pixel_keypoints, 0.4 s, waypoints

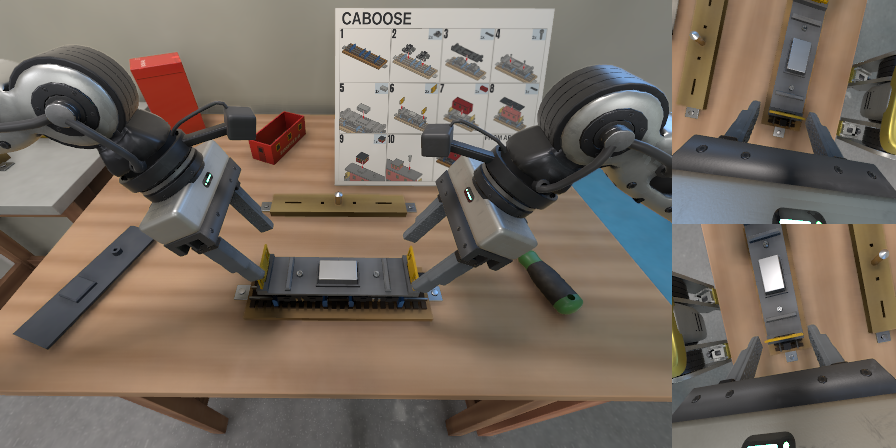R 105 41 358, -44 59 68, 1 -75 66, 65. L -98 27 356, 45 59 67, 0 75 -66, 65. Base. Head 0 48. Camera 387, 0 -67 -74

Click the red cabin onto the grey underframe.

R760405438666560447643478457 L366338728435449733423398696 B500500500
